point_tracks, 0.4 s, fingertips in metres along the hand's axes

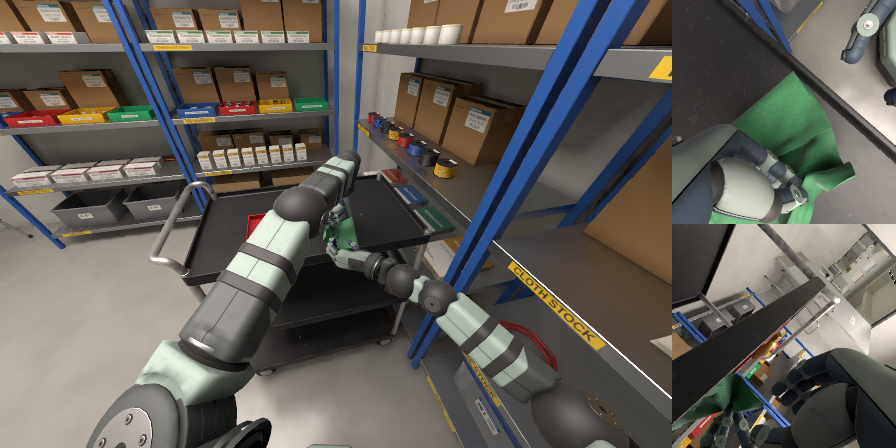R 19 58 622, -18 -51 84, -98 15 -11, 30, tips 13 18 104, 17 60 105, 4 61 105, -11 61 102. L -22 -1 709, -70 66 27, -65 -44 -62, 0, tips 12 -32 105, 14 -43 105, 4 -40 106, -11 -39 102. Head 32 39. Camera 1360, 0 -77 -63
0: (352.2, 273.9, 0.521)
1: (350.4, 242.3, 0.625)
2: (332.9, 245.2, 0.619)
3 thumb: (0.013, 0.018, 0.104)
4 index: (0.017, 0.060, 0.105)
5 middle: (0.004, 0.061, 0.105)
6 ring: (-0.011, 0.061, 0.102)
10: (355.3, 196.5, 0.676)
11: (325.8, 221.4, 0.703)
12: (330.0, 224.2, 0.715)
13 thumb: (0.012, -0.032, 0.105)
14 index: (0.014, -0.043, 0.105)
15 middle: (0.004, -0.040, 0.106)
16 ring: (-0.011, -0.039, 0.102)
head: (0.551, 0.680)

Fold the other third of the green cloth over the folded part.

0: (352.2, 274.0, 0.521)
1: (350.5, 242.3, 0.625)
2: (332.9, 245.2, 0.619)
10: (355.1, 196.7, 0.675)
11: (325.5, 221.7, 0.701)
12: (329.8, 224.5, 0.714)
13 thumb: (0.015, -0.054, 0.095)
14 index: (0.016, -0.030, 0.100)
15 middle: (0.004, -0.033, 0.102)
